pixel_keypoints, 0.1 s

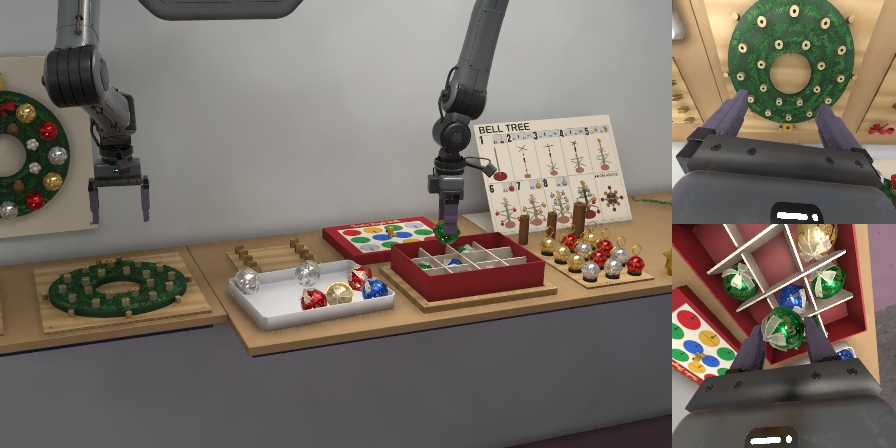R 249 3 2136, 0 95 32, 6 32 -95, 53. L -461 -17 2053, 0 95 32, -98 5 -17, 94. Base. Camera 818, 0 -95 -32

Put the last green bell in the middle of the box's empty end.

R635421505630492502634505507 L282406500 B500500500
